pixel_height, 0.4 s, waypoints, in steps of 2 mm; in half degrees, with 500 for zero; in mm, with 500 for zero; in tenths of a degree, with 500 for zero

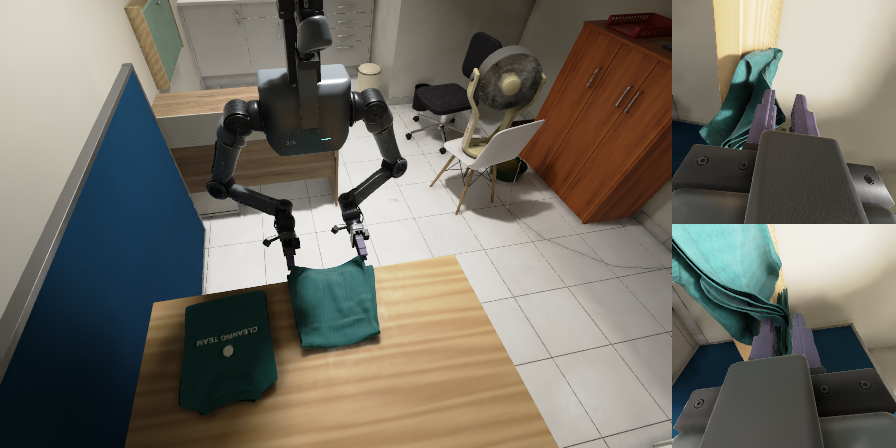R -160 1005 692, 19 4 -98, 1 -100 -4, 20. L 114 1007 739, 20 3 -98, 1 -100 -3, 20. Base. Camera 1838, 1 75 67, 100 -1 0

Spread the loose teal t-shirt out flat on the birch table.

R290266410500500500488 L362256409500500500488 B500500500
